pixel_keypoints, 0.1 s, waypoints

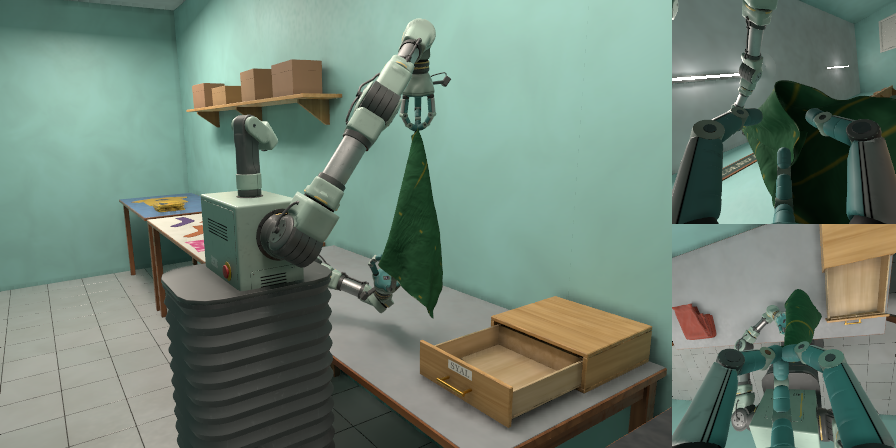R 231 -273 1398, 7 90 43, -14 43 -89, 0, tips 0 -9 143, 6 1 141, -10 1 142. L 167 117 1485, 7 -58 -81, 12 81 -57, 57, tips 0 37 147, 32 -18 147, -32 -18 147. Base. Camera 691, -3 -98 -20

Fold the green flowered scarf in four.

R581289500580351508580358491t500523484i472486474m532486473 L550581482559569479554532484t500500499i500500500m499499500 B500499500
